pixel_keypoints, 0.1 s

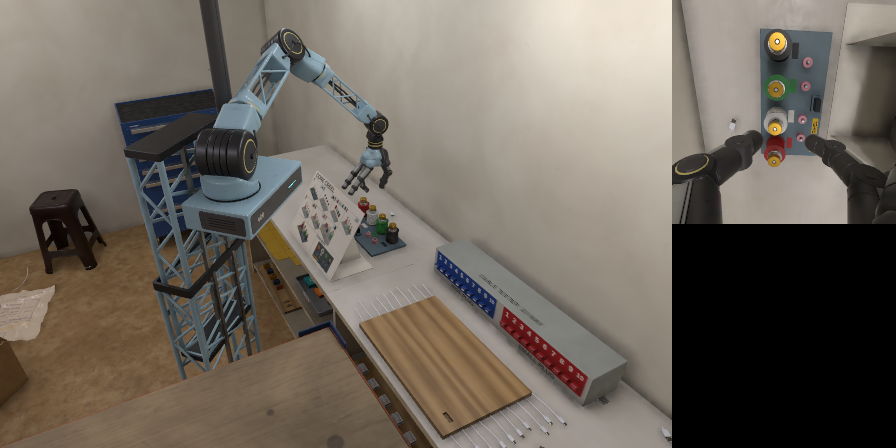R 161 -161 1996, 2 85 52, -90 24 -36, 49, tips 0 -37 176, 30 125 157, 0 35 178, -30 125 157. Base. Camera 1156, -2 -85 -53

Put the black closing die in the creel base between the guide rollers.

done
